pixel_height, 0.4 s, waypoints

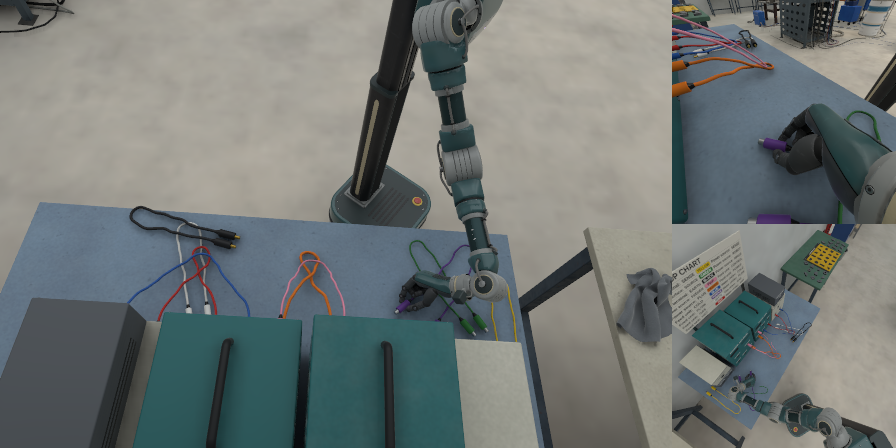R 274 1094 378, -47 80 -36, -60 1 80, 4, tips 16 33 124, 17 60 125, 7 43 72, -10 40 64, -21 39 58. Base. Camera 1108, 7 87 49, 100 -8 0

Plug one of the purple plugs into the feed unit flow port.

R406302011500500500496t503527488i505473486m500500494r500500494l500500495 B500500500
